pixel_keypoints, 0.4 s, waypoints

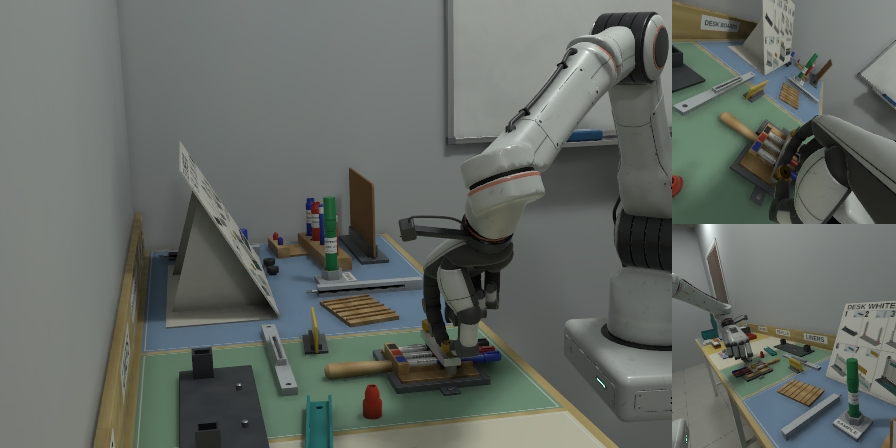R 159 175 1245, 3 98 20, -18 -19 96, 15, tips 22 40 154, 28 89 156, 9 63 98, -14 59 88, -30 57 80. Base. Camera 483, -3 -98 -21

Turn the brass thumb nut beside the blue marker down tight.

R613563500617693505611684495t488510499i510491499m500500500r500500500l500500500 B500500500
